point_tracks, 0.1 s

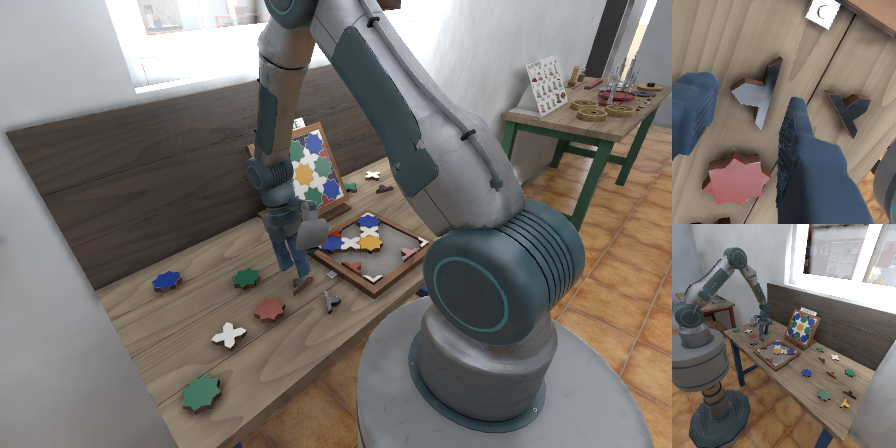R -79 108 843, 23 88 40, 75 10 -66, 46. Base. Camera 611, -4 -83 -55
0: (286.6, 223.9, 0.795)
1: (292.0, 266.3, 0.865)
2: (311.1, 271.5, 0.821)
base: (0.000, 0.000, 0.000)

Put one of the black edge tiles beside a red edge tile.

0: (286.2, 225.3, 0.796)
1: (291.3, 267.6, 0.866)
2: (310.4, 273.0, 0.822)
